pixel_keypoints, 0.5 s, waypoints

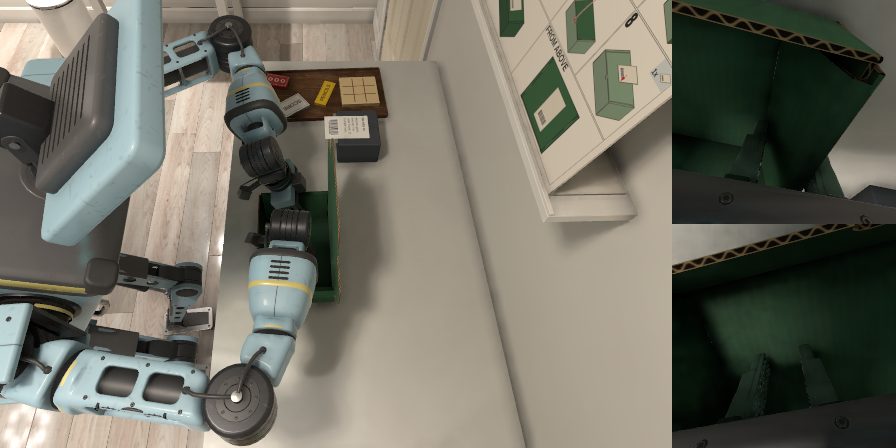R -89 109 947, -3 48 88, -6 -88 48, 30. L -85 -43 1011, 31 45 84, -6 -87 49, 31. Base. Camera 898, 3 -48 -87

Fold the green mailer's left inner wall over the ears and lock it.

R458541513461589511460558511 L439431516467461502468474515 B500500500
